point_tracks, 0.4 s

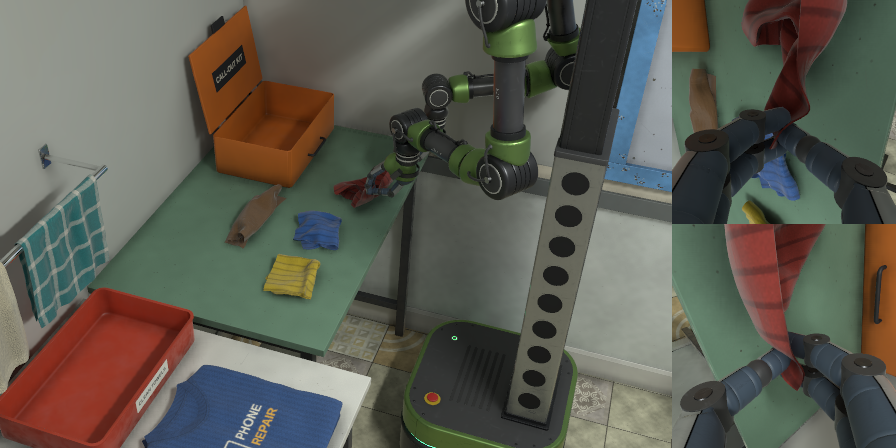R 185 -196 2418, -57 45 68, -69 -71 -11, 0, tips 0 -4 145, 12 5 147, -12 3 147. L 100 -92 2273, -57 45 69, 69 71 12, 0, tips 0 3 145, 12 -4 147, -12 -4 147. Base. Camera 1401, 1 -80 -60
0: (428.7, 130.7, 2.336)
1: (403.4, 155.8, 2.419)
2: (398.5, 150.6, 2.417)
3: (0.000, -0.004, 0.145)
4: (0.012, 0.005, 0.147)
5: (-0.012, 0.003, 0.147)
10: (401.4, 165.9, 2.190)
11: (375.4, 190.9, 2.274)
12: (370.2, 185.5, 2.272)
13: (0.000, 0.003, 0.145)
14: (0.012, -0.004, 0.147)
15: (-0.012, -0.004, 0.147)
base: (0.000, 0.000, 0.000)

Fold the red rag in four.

0: (422.8, 117.5, 2.315)
1: (399.3, 142.9, 2.403)
2: (394.5, 137.5, 2.402)
3: (0.000, 0.018, 0.133)
4: (0.012, -0.012, 0.138)
5: (-0.012, -0.015, 0.137)
10: (388.2, 151.0, 2.178)
11: (364.4, 176.2, 2.266)
12: (359.4, 170.6, 2.265)
13: (0.000, -0.018, 0.133)
14: (0.012, 0.014, 0.137)
15: (-0.012, 0.014, 0.137)
